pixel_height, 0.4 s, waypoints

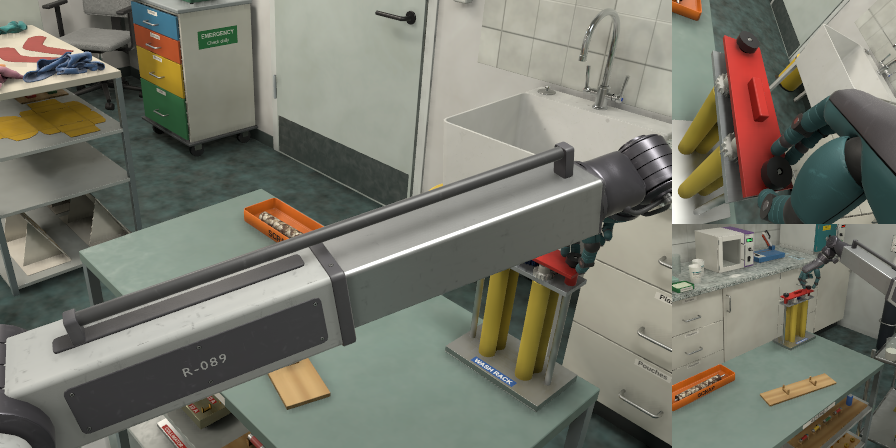R 379 545 878, 1 100 1, -3 -1 100, 32, tips 15 24 122, 24 71 123, 7 72 122, -8 31 78, -18 32 70. Base. Camera 818, 1 49 87, 100 -2 0

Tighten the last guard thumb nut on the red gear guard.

R575256271500523500475t500503500i500494500m500491500r500500500l500500500 B500500500
